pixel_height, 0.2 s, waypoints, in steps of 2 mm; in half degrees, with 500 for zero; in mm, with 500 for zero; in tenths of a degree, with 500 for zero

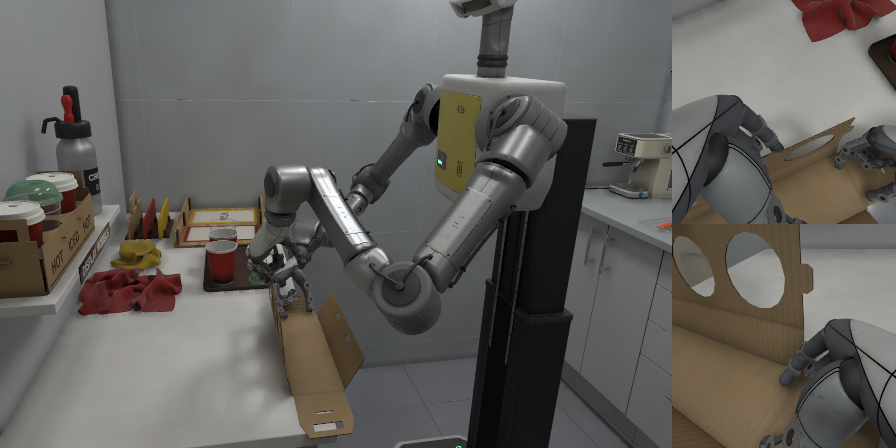R -88 638 1217, 35 75 -56, -89 6 -46, 34, tips 13 15 134, 19 83 135, 6 47 80, -11 35 73. L -110 475 1106, 40 83 40, 86 -49 15, 48, tips 12 -8 134, 16 -96 135, 6 -47 81, -11 -36 72. Base. Camera 1505, 1 31 95, 100 -2 0

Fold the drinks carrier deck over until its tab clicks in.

R296313428502500499500t500501500i497502500m500499501r500500500 L295269512495502510499t500499500i500502500m500501499r500500500 B500500500
